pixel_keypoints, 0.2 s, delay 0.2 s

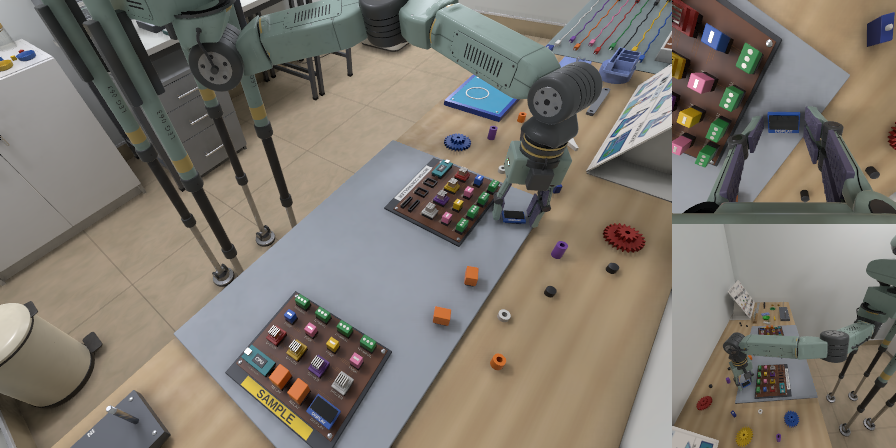R 346 -23 690, 10 66 75, 98 6 -19, 52. Base. Camera 570, -10 -65 -75

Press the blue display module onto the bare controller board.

R697408500664479497692481503
